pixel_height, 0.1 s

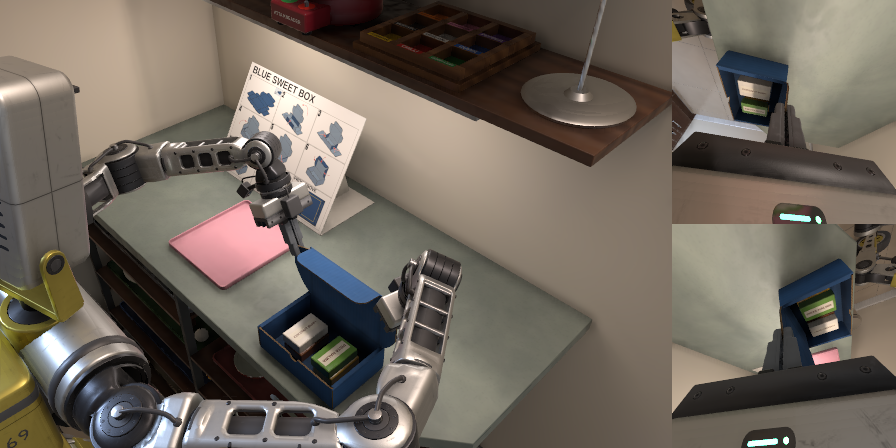R 103 823 737, -21 91 36, -86 0 -50, 2. L -77 824 935, 29 91 -30, 71 0 70, 2. Base. Camera 983, 0 63 78, 100 0 0

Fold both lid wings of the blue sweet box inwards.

R393323159500500501498 L296248159500500500498 B500500500
